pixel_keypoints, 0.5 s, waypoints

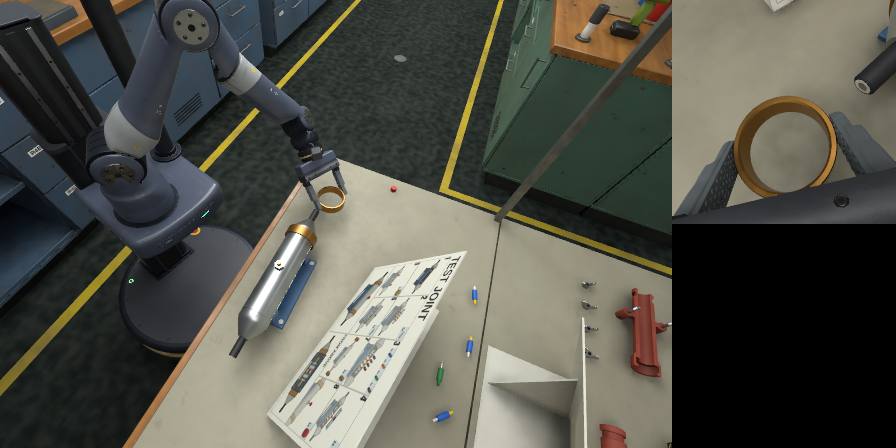R -14 -73 925, 39 87 30, -78 49 -39, 79. Base. Camera 785, 8 -56 -83

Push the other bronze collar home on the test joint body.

R478377397515425388487453408 B500500500
